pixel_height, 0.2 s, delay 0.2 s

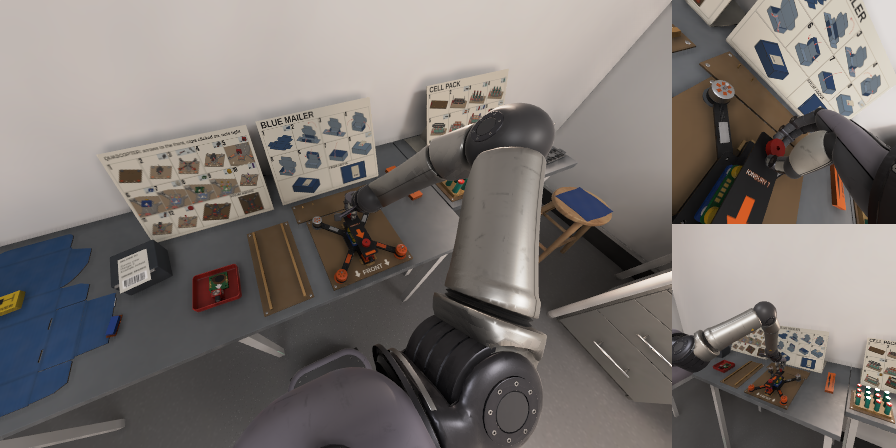R 47 590 454, -1 100 -1, -25 1 97, 18, tips 11 22 104, 19 53 105, 5 53 105, -8 36 47. Base. Head -22 55. Camera 664, 0 82 57, 100 0 0

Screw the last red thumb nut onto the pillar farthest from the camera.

R350212075501628498485t504515496i500495499m500496499r500500500 B500500500
